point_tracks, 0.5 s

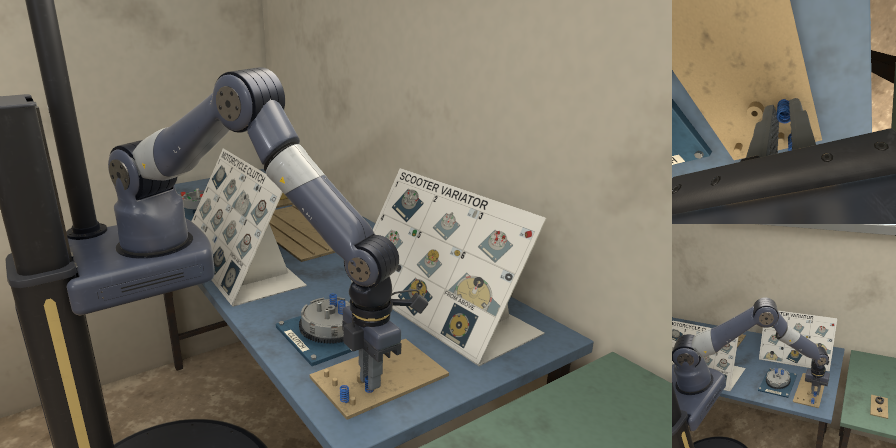R 60 266 962, 1 93 37, 50 31 -81, 15. Base. Camera 639, -2 -93 -37
0: (370.0, 316.6, 0.918)
1: (363.8, 371.4, 0.976)
2: (375.1, 382.3, 0.948)
base: (0.000, 0.000, 0.000)

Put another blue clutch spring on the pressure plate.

0: (362.2, 269.4, 0.915)
1: (357.6, 328.1, 0.971)
2: (366.6, 335.8, 0.948)
